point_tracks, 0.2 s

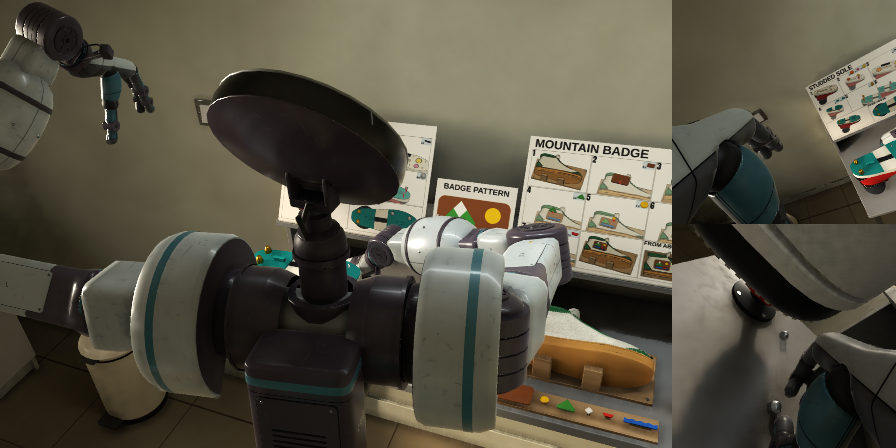R 65 201 1840, 20 69 69, -88 -18 44, 14, tips 24 34 134, 26 82 135, 9 54 93. L -421 -213 1353, 10 82 56, -24 56 -79, 119, tips 21 14 152, 30 -130 154, 6 -130 154. Base. Camera 1216, -10 -82 -56
0: (350.5, 267.5, 1.756)
1: (364.0, 297.0, 1.832)
2: (353.0, 294.2, 1.847)
3: (0.024, 0.034, 0.134)
4: (0.026, 0.082, 0.135)
5: (0.009, 0.054, 0.093)
10: (111.1, 62.2, 1.287)
11: (110.9, 134.3, 1.298)
12: (144.3, 104.3, 1.408)
13: (0.021, 0.014, 0.152)
14: (0.030, -0.130, 0.154)
15: (0.006, -0.130, 0.154)
base: (0.000, 0.000, 0.000)

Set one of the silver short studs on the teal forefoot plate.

0: (349.5, 272.8, 1.764)
1: (363.0, 301.8, 1.839)
2: (352.1, 299.0, 1.854)
10: (111.2, 62.1, 1.287)
11: (110.9, 134.2, 1.298)
12: (144.3, 104.2, 1.408)
